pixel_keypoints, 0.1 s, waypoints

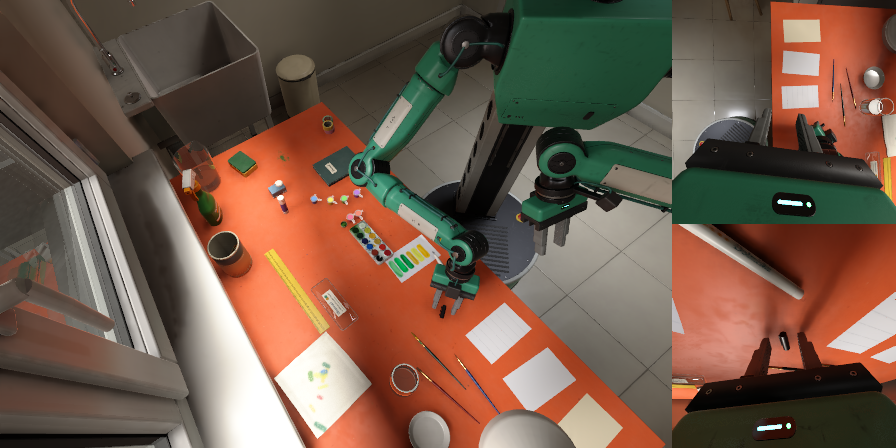R 296 225 949, -9 81 58, 93 28 -25, 40. L 443 42 721, 25 80 54, -91 38 -14, 37. Camera 970, -8 -51 -85

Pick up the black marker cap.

R619575503596617502618628501 L716456500700537500723521501
